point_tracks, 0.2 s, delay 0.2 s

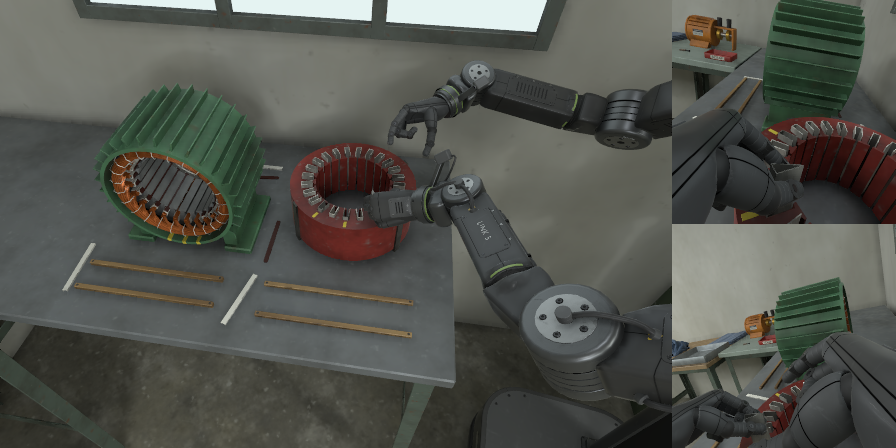R 139 -152 832, -29 94 -20, -95 -30 -3, 40, tips 13 3 105, 12 74 105, 5 37 63, -8 34 56, -18 33 50. L 74 -49 845, -24 -11 96, 96 -19 22, 0, tips 13 -34 104, 14 -47 105, 6 -36 57, -8 -35 51, -18 -34 46. Base. Camera 742, 0 -67 -75
0: (422.9, 89.1, 0.856)
1: (422.3, 148.5, 0.833)
2: (392.8, 139.1, 0.831)
3: (0.013, 0.003, 0.105)
4: (0.012, 0.074, 0.105)
5: (0.005, 0.037, 0.063)
6: (-0.008, 0.034, 0.056)
7: (-0.018, 0.033, 0.050)
10: (396.1, 201.9, 0.729)
11: (377.6, 197.1, 0.847)
12: (368.0, 198.9, 0.843)
13: (0.013, -0.034, 0.104)
14: (0.014, -0.047, 0.105)
15: (0.006, -0.036, 0.057)
16: (-0.008, -0.035, 0.051)
17: (-0.018, -0.034, 0.046)
base: (0.000, 0.000, 0.000)

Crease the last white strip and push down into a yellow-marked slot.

0: (422.9, 89.1, 0.856)
1: (422.4, 148.6, 0.833)
2: (392.7, 139.1, 0.831)
4: (0.012, 0.075, 0.105)
5: (0.005, 0.037, 0.062)
6: (-0.009, 0.034, 0.055)
7: (-0.017, 0.033, 0.050)
10: (395.1, 207.4, 0.740)
11: (377.1, 203.0, 0.859)
12: (367.6, 204.8, 0.854)
13: (0.013, -0.033, 0.104)
14: (0.014, -0.048, 0.105)
